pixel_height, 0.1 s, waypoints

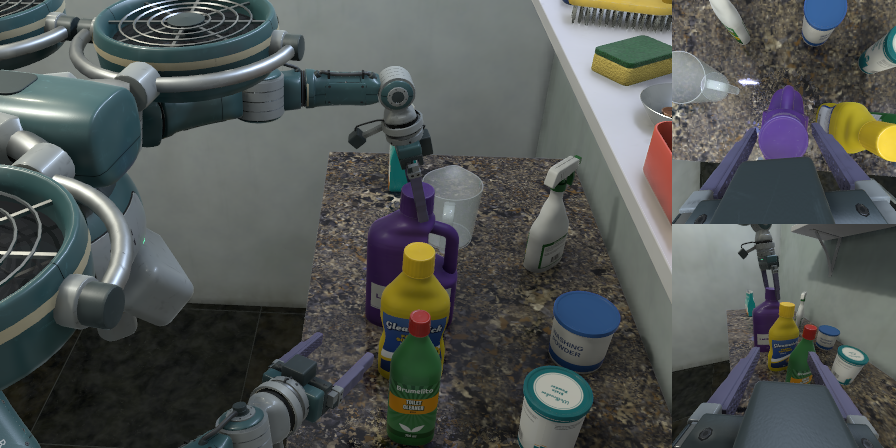R 5 731 715, 48 26 84, 87 0 -50, 70. L 147 727 1084, 22 97 2, 9 0 -100, 80. Camera 1007, 0 58 81, 100 0 0

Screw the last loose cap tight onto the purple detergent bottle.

R339350276 L417200280500500500500
